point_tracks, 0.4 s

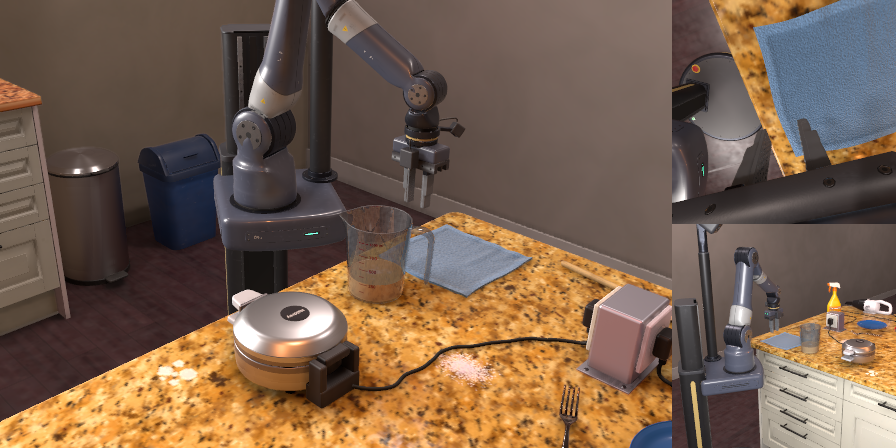R 166 -52 1481, -2 91 42, 70 31 -65, 32. Camera 682, 2 -90 -43
0: (420.4, 141.3, 1.431)
1: (406.5, 193.9, 1.498)
2: (426.2, 201.3, 1.464)

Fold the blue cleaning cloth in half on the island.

0: (422.0, 142.6, 1.434)
1: (407.9, 194.7, 1.501)
2: (427.5, 202.4, 1.468)
